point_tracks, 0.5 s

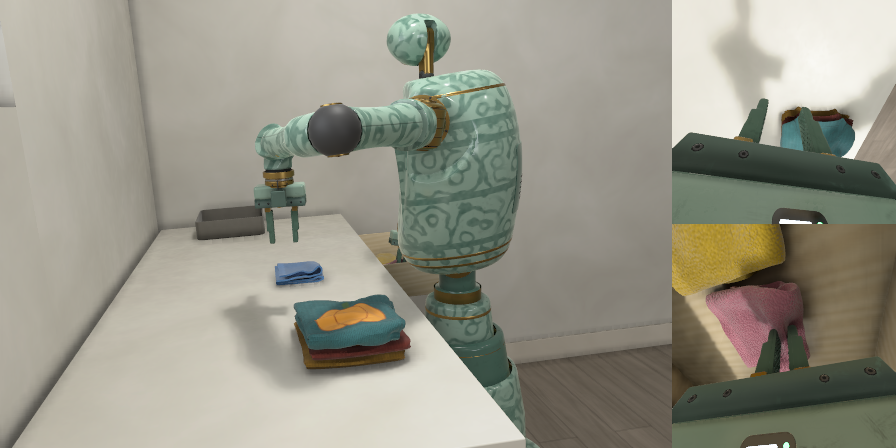R 234 148 2064, -16 97 17, 98 13 17, 11. L -118 30 1300, 6 97 21, 100 -6 -2, 41. Base. Camera 1282, -6 -97 -22
0: (406.1, 231.8, 2.044)
1: (395.9, 263.8, 2.061)
2: (404.2, 264.8, 2.067)
10: (278.5, 183.6, 1.274)
11: (296.4, 235.4, 1.299)
12: (269.5, 236.9, 1.300)
base: (0.000, 0.000, 0.000)

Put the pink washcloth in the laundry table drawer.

0: (408.8, 226.6, 2.044)
1: (397.3, 259.2, 2.059)
2: (414.4, 259.6, 2.070)
10: (278.5, 183.7, 1.274)
11: (296.4, 235.4, 1.299)
12: (269.5, 237.0, 1.301)
